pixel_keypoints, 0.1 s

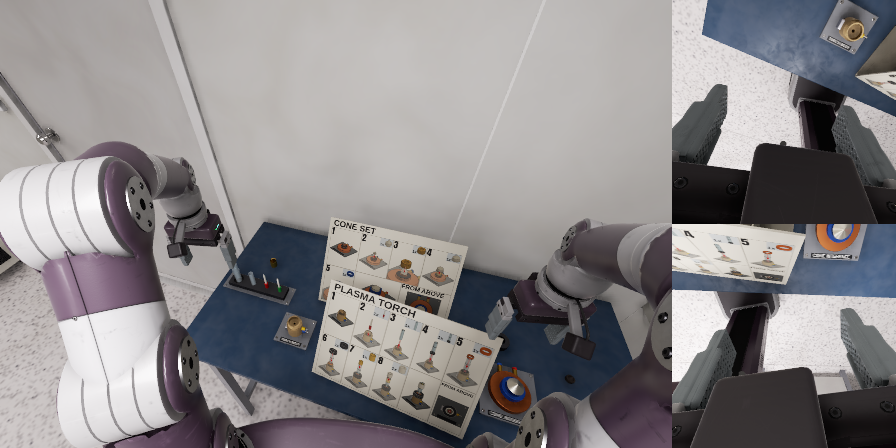R 332 192 530, 0 72 69, 100 6 -6, 94. L -286 80 672, 0 72 70, 100 6 -6, 94. Base. Camera 914, 0 -72 -70

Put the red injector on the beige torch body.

R717602504 L357493503 B554493525
